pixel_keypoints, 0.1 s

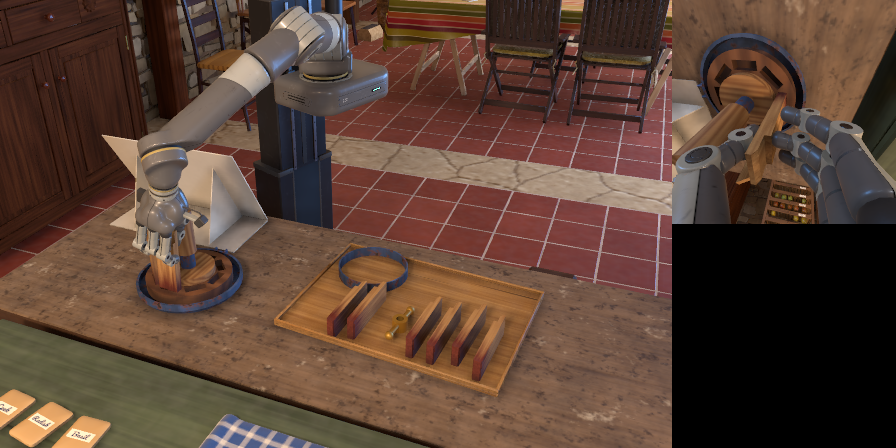R -385 59 1542, -16 71 69, -42 58 -70, 11, tips 0 -40 176, 30 4 174, 0 -6 165, -30 4 174. Base. Camera 957, -2 -87 -49

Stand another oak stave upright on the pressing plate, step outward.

R329481500333534497328542502t500515496i500501501m500489494r500500501 B500500500
